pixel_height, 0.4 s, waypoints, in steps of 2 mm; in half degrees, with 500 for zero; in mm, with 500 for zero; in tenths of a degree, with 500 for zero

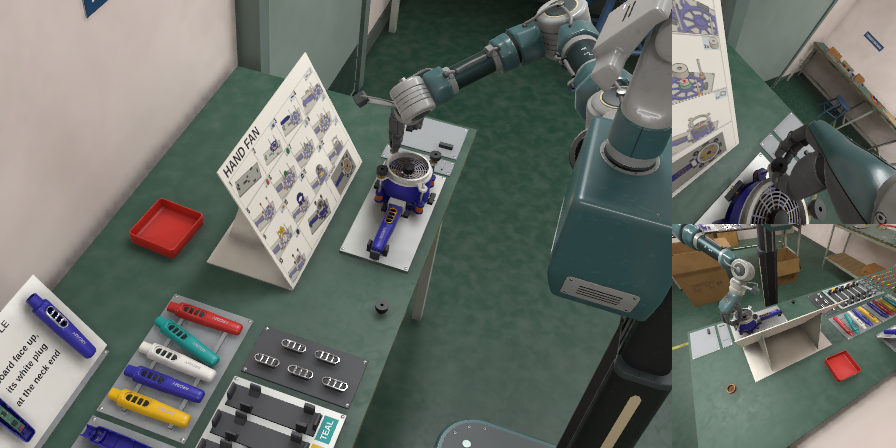R 189 1105 1331, -1 100 0, 10 0 99, 17, tips 14 30 124, 24 63 125, 6 62 125, -10 43 56, -22 42 51. Base. Camera 1963, 4 72 69, 100 -5 0

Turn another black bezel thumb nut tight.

R395140429499565499485t503514496i498492497m500495498r500500500l500500500 B500501500
